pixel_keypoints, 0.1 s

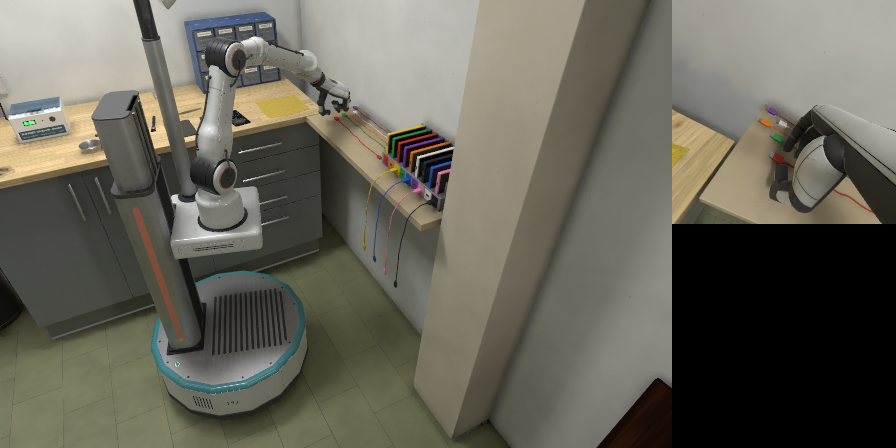R -9 -469 1901, -1 70 72, 91 -29 30, 13, tips 24 42 155, 25 91 157, 9 62 106, -14 57 94, -30 55 85. Base. Camera 1728, -1 -79 -61

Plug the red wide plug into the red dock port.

R497299504494337505500336503t500500500i500500500m500500500r500500500l500500500 B500500500
